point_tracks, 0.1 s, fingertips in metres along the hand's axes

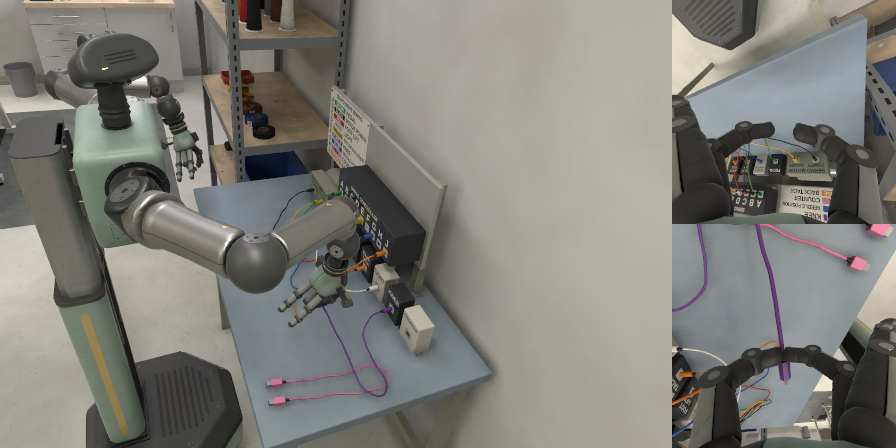R -40 210 1180, -24 72 65, -82 21 -54, 0, tips 0 -10 128, 23 99 133, 0 7 130, -23 103 129. L -509 -202 1690, 29 85 44, 14 -50 86, 18, tips 0 19 129, 23 -101 131, 0 -17 130, -23 -96 135. Base. Camera 1020, 8 -81 -59
0: (330.3, 274.4, 1.102)
1: (322.7, 303.5, 1.186)
2: (316.2, 305.9, 1.175)
3 thumb: (0.000, -0.010, 0.128)
4 index: (0.023, 0.099, 0.133)
5 middle: (0.000, 0.007, 0.130)
6 ring: (-0.023, 0.103, 0.129)
10: (182.3, 137.6, 1.637)
11: (198.6, 165.9, 1.707)
12: (194.4, 170.0, 1.674)
13 thumb: (0.000, 0.019, 0.129)
14 index: (0.023, -0.101, 0.131)
15 middle: (0.000, -0.017, 0.130)
16 ring: (-0.023, -0.096, 0.135)
base: (0.000, 0.000, 0.000)

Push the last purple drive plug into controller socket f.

0: (326.7, 264.6, 1.116)
1: (320.5, 293.8, 1.201)
2: (313.5, 295.3, 1.192)
3 thumb: (0.000, 0.002, 0.120)
4 index: (0.023, 0.103, 0.129)
5 middle: (0.000, -0.014, 0.115)
6 ring: (-0.023, 0.104, 0.129)
10: (182.3, 137.5, 1.637)
11: (198.6, 165.9, 1.706)
12: (194.4, 170.0, 1.674)
13 thumb: (0.000, 0.018, 0.128)
14 index: (0.023, -0.103, 0.128)
15 middle: (0.000, -0.017, 0.131)
16 ring: (-0.023, -0.101, 0.131)
